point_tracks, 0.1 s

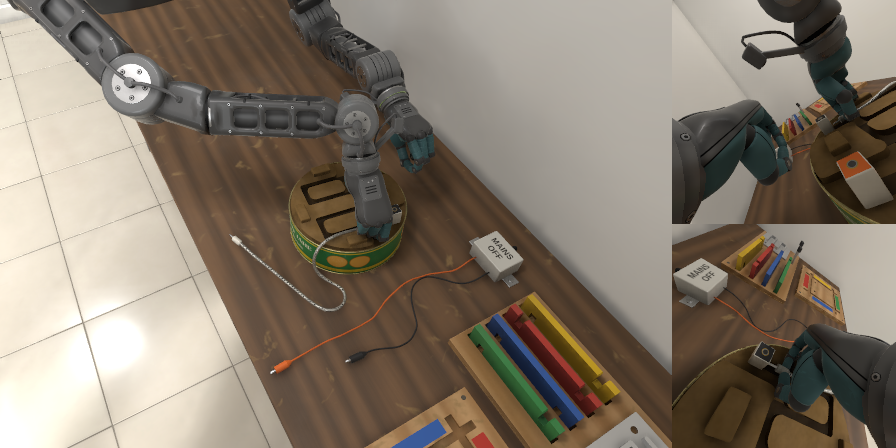R 66 7 950, -8 49 87, 32 84 -45, 0, tips 17 36 105, 19 56 107, 6 45 63, -10 43 56. L 153 -99 981, 22 91 35, -37 -25 89, 0, tips 17 -40 106, 19 -51 108, 6 -44 69, -10 -41 61. Base. Camera 826, 3 -61 -79
0: (379.5, 192.0, 0.847)
1: (367.8, 222.3, 0.955)
2: (371.5, 231.1, 0.946)
3: (0.017, 0.036, 0.105)
4: (0.019, 0.056, 0.107)
5: (0.006, 0.045, 0.063)
6: (-0.010, 0.043, 0.056)
10: (402.3, 111.9, 0.940)
11: (410.3, 171.6, 0.990)
12: (415.5, 173.2, 0.973)
13: (0.017, -0.040, 0.106)
14: (0.019, -0.051, 0.108)
15: (0.006, -0.044, 0.069)
16: (-0.010, -0.041, 0.061)
base: (0.000, 0.000, 0.000)

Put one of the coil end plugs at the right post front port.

0: (379.4, 192.3, 0.848)
1: (367.7, 222.2, 0.957)
2: (371.4, 231.1, 0.948)
3: (0.020, 0.051, 0.097)
4: (0.022, 0.041, 0.097)
6: (-0.010, 0.042, 0.057)
10: (402.1, 111.9, 0.940)
11: (410.0, 171.6, 0.991)
12: (415.3, 173.3, 0.973)
13: (0.017, -0.041, 0.105)
14: (0.019, -0.050, 0.107)
15: (0.006, -0.044, 0.068)
